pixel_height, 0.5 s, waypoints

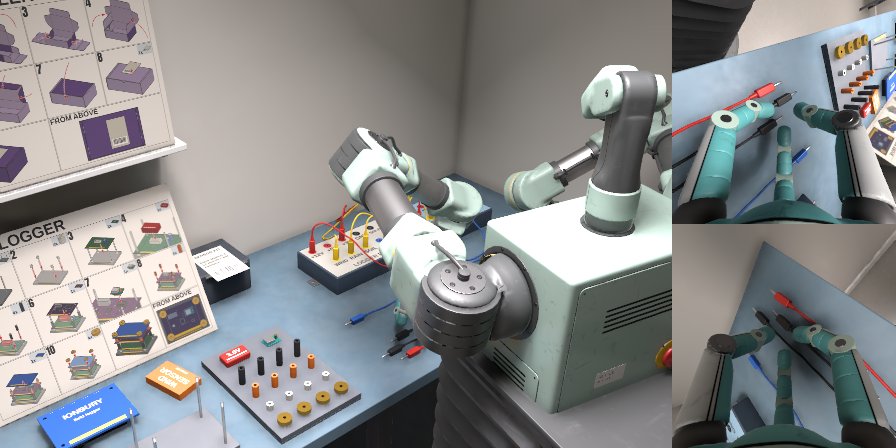R 503 858 1450, 51 75 42, -58 66 -48, 25, tips 0 -21 146, 18 10 147, -18 11 146. L 136 857 1159, -41 75 -52, -46 -66 -59, 26, tips 0 21 146, 19 -11 147, -18 -10 146. Base. Camera 910, 0 49 87, 100 0 0

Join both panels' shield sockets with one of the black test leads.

R570244035t500500500i500501500m500499500 L395336035500486500501t500499500i501500500m500500500
